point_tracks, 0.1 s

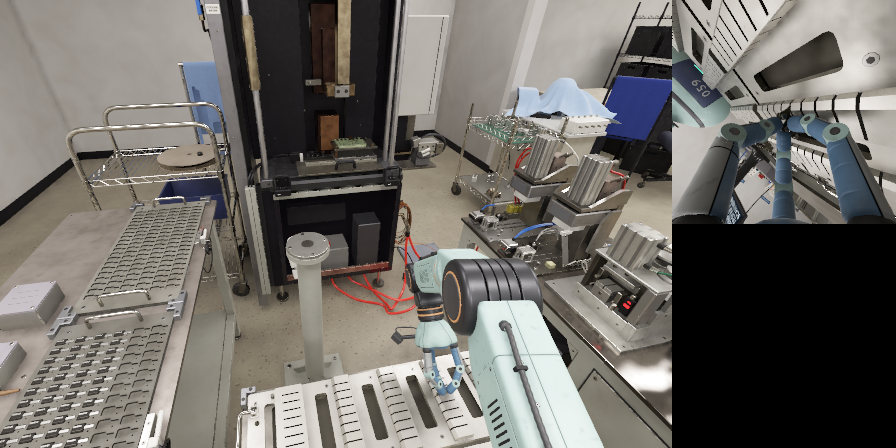R 247 371 737, 14 97 -19, 77 1 63, 7, tips 0 -11 146, 12 7 145, -9 5 146. Base. Camera 1550, 0 -84 -54
0: (432.9, 331.4, 0.759)
1: (439.9, 387.8, 0.728)
2: (446.6, 384.1, 0.745)
3: (0.000, -0.011, 0.146)
4: (0.012, 0.007, 0.145)
5: (-0.009, 0.005, 0.146)
base: (0.000, 0.000, 0.000)

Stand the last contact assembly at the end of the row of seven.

0: (433.4, 329.5, 0.756)
1: (441.4, 385.5, 0.726)
2: (446.3, 382.9, 0.739)
3: (0.000, -0.008, 0.145)
4: (0.009, 0.005, 0.144)
5: (-0.005, 0.003, 0.144)
